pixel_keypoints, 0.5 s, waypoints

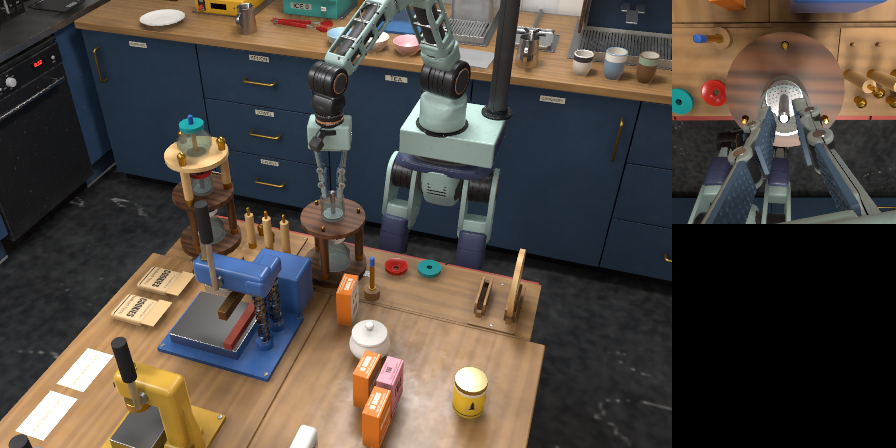R -9 -84 1656, 3 80 60, -99 -4 10, 22. Base. Camera 1172, -3 -80 -60

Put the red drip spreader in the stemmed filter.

R495368491506435492486434492 B500500500
